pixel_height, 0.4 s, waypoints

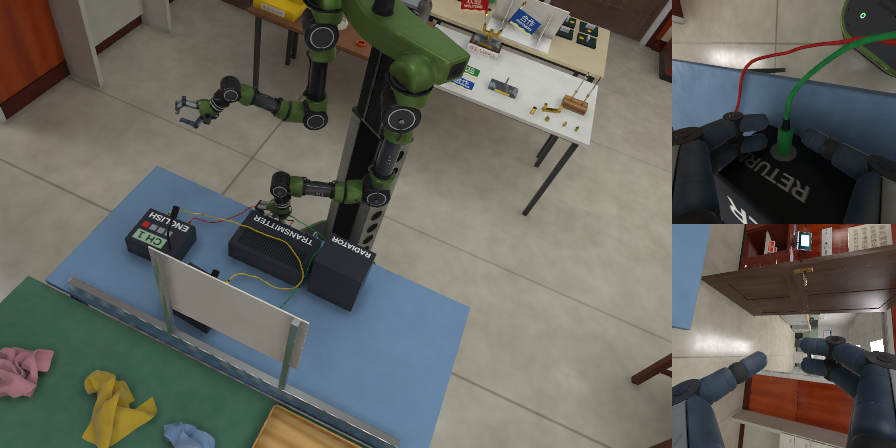R -390 1344 1488, -95 26 -17, -26 -96 -4, 32, tips 0 -25 129, 12 24 131, -12 24 131. L -29 1601 1234, -47 87 17, 79 50 -36, 31, tips 0 25 129, 12 -23 130, -12 -24 130. Base. Camera 1631, 13 78 61, 99 -16 0

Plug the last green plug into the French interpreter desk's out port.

R176115286t500500500i500499500m500499500 L264215045t500500500i500499500m500500500 B500500500
